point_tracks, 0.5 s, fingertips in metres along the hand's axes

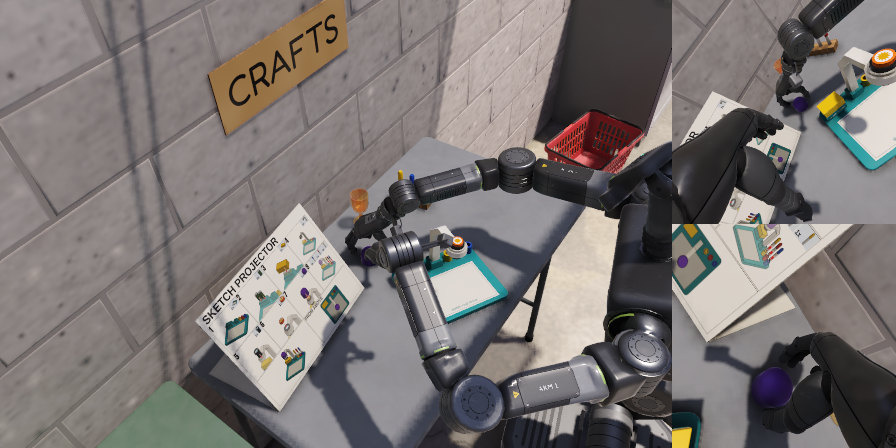R 94 76 1668, 10 70 70, -99 1 14, 66, tips 15 6 124, 24 86 125, 7 88 125, -10 40 66, -21 39 59. L 131 118 1333, 10 70 70, 27 66 -70, 96, tips 15 12 123, 21 -106 124, 4 -106 125, -13 -107 122, -28 -104 102. Base. Camera 1277, -10 -70 -70
0: (365.1, 220.1, 1.584)
1: (382.8, 249.6, 1.662)
2: (353.0, 249.6, 1.674)
3 thumb: (0.015, 0.006, 0.124)
4 index: (0.024, 0.086, 0.125)
5 middle: (0.007, 0.088, 0.125)
6 ring: (-0.010, 0.040, 0.066)
7 little: (-0.021, 0.039, 0.059)
10: (390.4, 238.6, 1.249)
11: (401.2, 293.2, 1.293)
12: (383.9, 256.6, 1.374)
13 thumb: (0.015, 0.012, 0.123)
14 index: (0.021, -0.106, 0.124)
15 middle: (0.004, -0.106, 0.125)
16 ring: (-0.013, -0.107, 0.122)
17 little: (-0.028, -0.104, 0.102)
base: (0.000, 0.000, 0.000)

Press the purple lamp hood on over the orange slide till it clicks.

0: (365.5, 223.3, 1.592)
1: (379.9, 252.5, 1.672)
2: (356.5, 252.5, 1.681)
3 thumb: (0.015, 0.015, 0.124)
4 index: (0.024, 0.075, 0.125)
5 middle: (0.007, 0.078, 0.125)
6 ring: (-0.010, 0.041, 0.066)
10: (390.5, 238.5, 1.249)
11: (401.2, 293.2, 1.293)
12: (383.9, 256.5, 1.374)
